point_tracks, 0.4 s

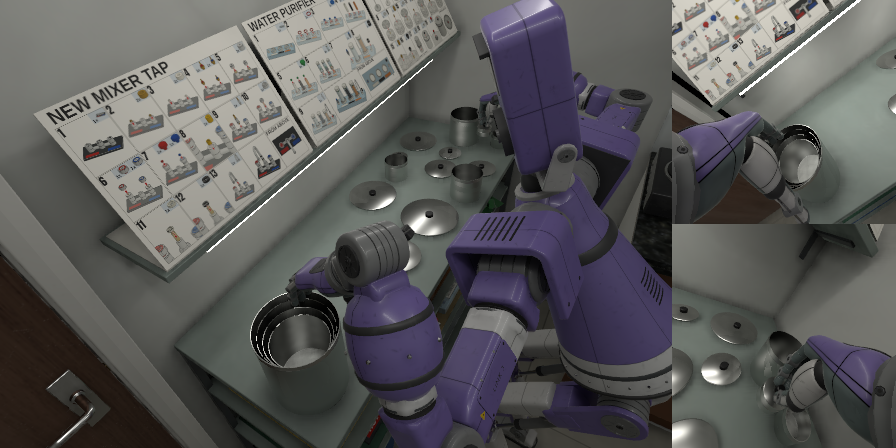R 530 -359 1423, 9 70 71, -33 -65 68, 7, tips 15 36 124, 24 57 125, 6 57 126, -10 43 56. L -7 137 678, 12 75 66, 79 33 -52, 96, tips 15 12 123, 21 -106 124, 4 -106 125, -13 -107 122. Base. Camera 847, -11 -75 -65
0: (491.1, 89.8, 1.338)
1: (486.9, 123.3, 1.414)
2: (482.5, 119.7, 1.432)
3: (0.015, 0.036, 0.124)
4: (0.024, 0.057, 0.125)
5: (0.006, 0.057, 0.126)
6: (-0.010, 0.043, 0.056)
10: (320.7, 255.1, 0.600)
11: (358.8, 320.1, 0.648)
12: (304.7, 290.2, 0.708)
13: (0.015, 0.012, 0.123)
14: (0.021, -0.106, 0.124)
15: (0.004, -0.106, 0.125)
16: (-0.013, -0.107, 0.122)
base: (0.000, 0.000, 0.000)

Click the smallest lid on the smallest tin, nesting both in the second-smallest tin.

0: (507.6, 87.5, 1.366)
1: (502.1, 120.0, 1.444)
2: (498.9, 117.3, 1.458)
3: (0.015, 0.047, 0.121)
4: (0.023, 0.052, 0.124)
5: (0.006, 0.051, 0.123)
6: (-0.010, 0.042, 0.056)
10: (320.7, 255.0, 0.600)
11: (358.8, 320.0, 0.649)
12: (304.7, 290.1, 0.708)
